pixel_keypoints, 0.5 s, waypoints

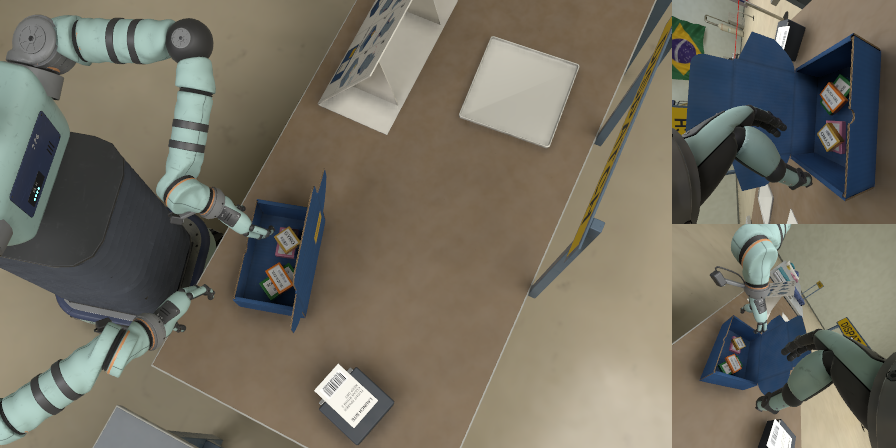R -267 163 1365, 29 24 93, 59 -81 2, 66, tips 13 0 105, 18 79 105, 4 78 105. L -176 -8 1567, 37 -8 92, -74 -63 24, 66, tips 13 0 105, 18 -79 105, 3 -79 105. Base. Camera 2422, -6 -30 -95

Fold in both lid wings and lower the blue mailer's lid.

R354611520383658513395589519t500500500i500500500m500500500 L401454490432441487441497483t500500500i500501500m500500500 B500500500
